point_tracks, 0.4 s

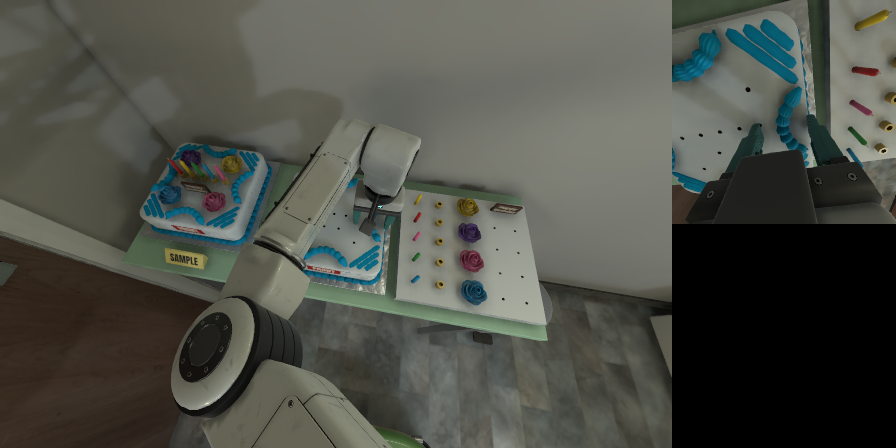R 86 -10 580, 0 44 90, 98 16 -7, 63. Base. Head 10 64. Camera 579, 0 -44 -90
0: (379.2, 191.2, 0.472)
1: (353.7, 216.2, 0.583)
2: (388.0, 221.7, 0.577)
base: (0.000, 0.000, 0.000)
head: (0.173, 1.116)

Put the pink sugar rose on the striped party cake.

0: (380.6, 188.6, 0.462)
1: (354.4, 214.5, 0.573)
2: (389.3, 220.0, 0.567)
